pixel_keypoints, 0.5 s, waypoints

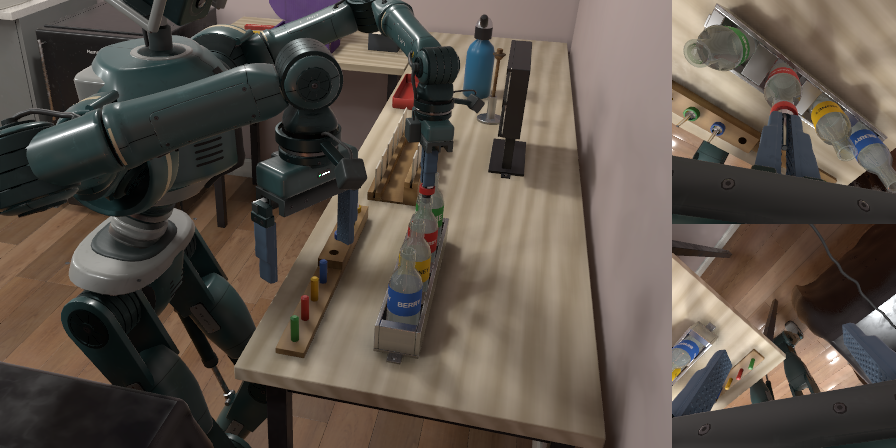R -31 31 813, -2 87 49, -71 34 -62, 110. L 167 -84 1288, -1 87 49, 16 49 -86, 6. Base. Camera 773, 2 -87 -49

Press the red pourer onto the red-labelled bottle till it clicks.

R472396500 L593363513590457515587449511
